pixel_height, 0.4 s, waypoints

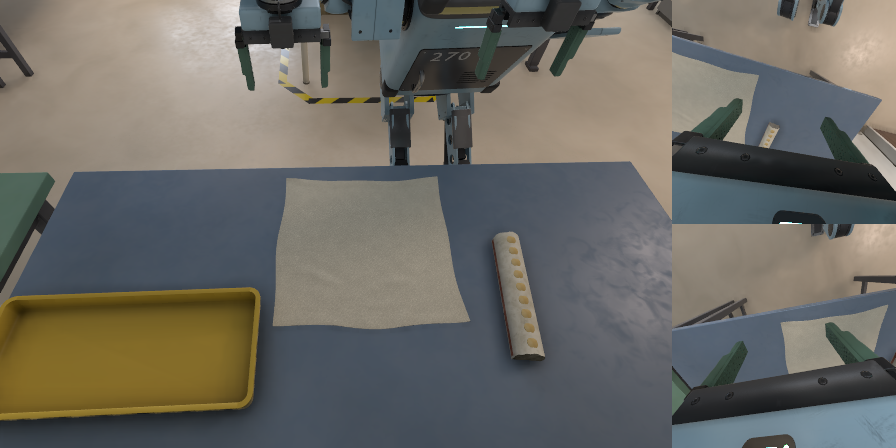R -77 364 560, 0 100 0, 100 0 8, 110. L 286 324 535, 0 100 0, 100 0 8, 110. Base. Camera 557, 1 81 59, 100 -1 0

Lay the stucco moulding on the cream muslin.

R286079193 L519067233 B546433476
